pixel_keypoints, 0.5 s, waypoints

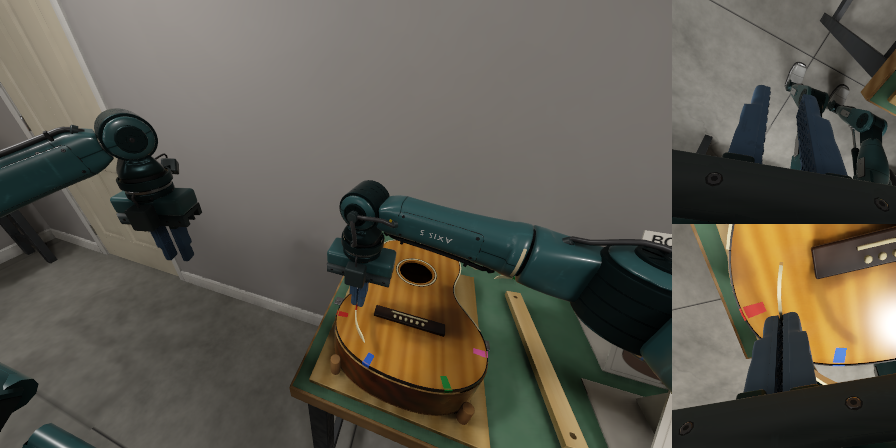R 44 144 504, 0 83 56, 94 19 -29, 2. L -285 52 469, 1 84 55, 100 4 -8, 22. Base. Camera 560, 0 -83 -56

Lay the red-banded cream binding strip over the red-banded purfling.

R525538500518607499526610502 L317452500 B504530485
